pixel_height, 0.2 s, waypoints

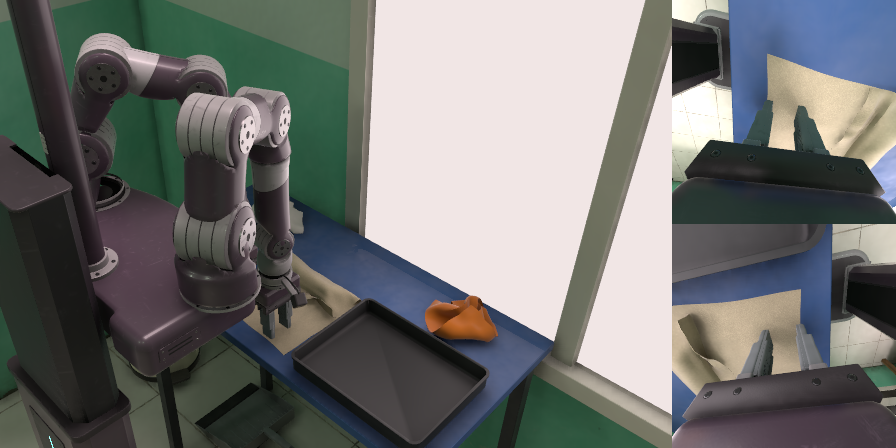R -108 1015 1072, 0 100 -1, -69 -1 -73, 35. L -202 1016 1170, -1 100 0, 68 1 74, 32. Base. Camera 1041, 1 58 82, 100 -1 0

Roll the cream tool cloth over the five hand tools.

R276328017500499500500 L237297015501500499503 B500500500
